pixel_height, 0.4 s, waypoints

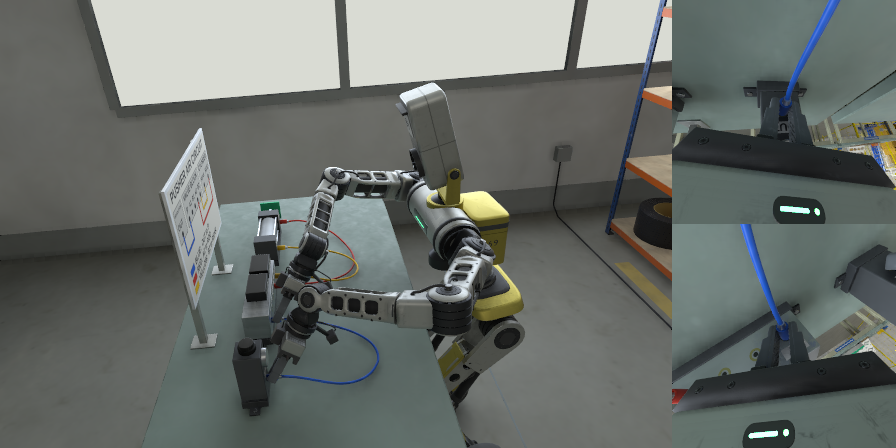R -210 820 985, -50 78 -38, 6 -41 -91, 14. L -197 819 784, -51 82 -24, 6 -24 -97, 14. Base. Camera 881, -3 49 87, 100 7 0

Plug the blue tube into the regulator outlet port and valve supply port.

R277316061500500500518 L273373062500500500523 B499500500
